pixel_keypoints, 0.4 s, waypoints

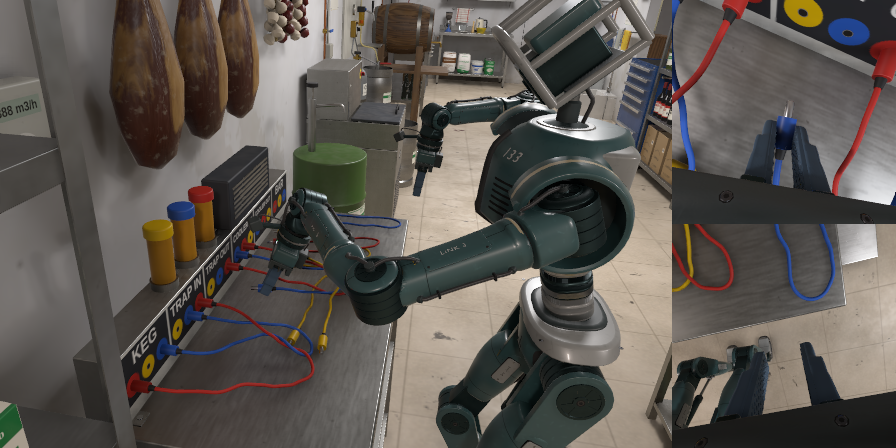R 227 -97 1448, -17 89 43, 18 -40 90, 32. L -147 133 1105, -45 81 37, 2 -41 91, 16. Base. Camera 647, 3 -91 -42

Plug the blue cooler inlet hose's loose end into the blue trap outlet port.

R590386500 L434515514414576513411582527 B500500500
